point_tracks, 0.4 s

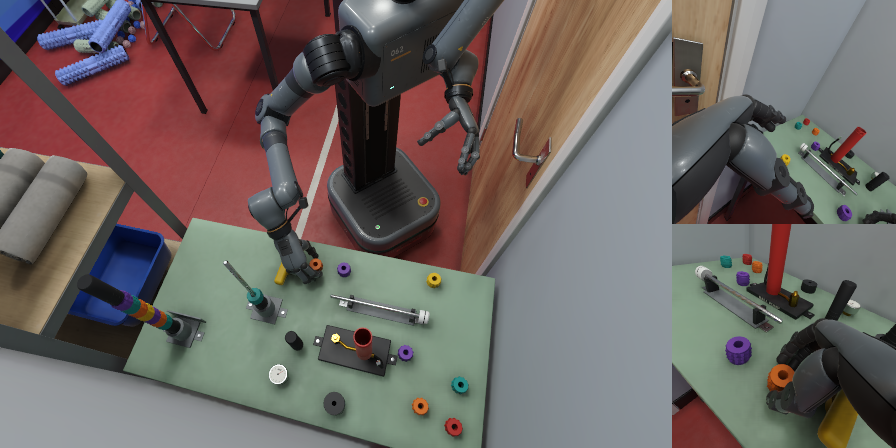R -58 111 1101, 49 36 79, 9 88 -46, 38, tips 17 20 124, 26 74 124, 6 75 125, -13 40 67. L 252 -166 946, -56 80 21, -70 -60 40, 96, tips 17 13 122, 29 -106 123, 6 -107 125, -18 -107 121. Base. Camera 1051, -8 -45 -89
0: (288.5, 250.1, 1.006)
1: (313.3, 253.8, 1.114)
2: (314.8, 273.4, 1.087)
3: (0.017, 0.020, 0.124)
4: (0.026, 0.074, 0.124)
5: (0.006, 0.075, 0.125)
6: (-0.013, 0.040, 0.067)
10: (473.8, 109.3, 0.921)
11: (422.3, 140.3, 0.969)
12: (461.8, 166.1, 0.923)
13: (0.017, 0.013, 0.122)
14: (0.029, -0.106, 0.123)
15: (0.006, -0.107, 0.125)
16: (-0.018, -0.107, 0.121)
base: (0.000, 0.000, 0.000)

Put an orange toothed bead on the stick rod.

0: (288.5, 250.1, 1.006)
1: (313.6, 257.0, 1.109)
2: (314.6, 270.0, 1.092)
3: (0.017, 0.023, 0.124)
4: (0.026, 0.071, 0.125)
5: (0.006, 0.071, 0.125)
10: (474.0, 109.3, 0.921)
11: (422.4, 140.2, 0.969)
12: (461.9, 166.0, 0.923)
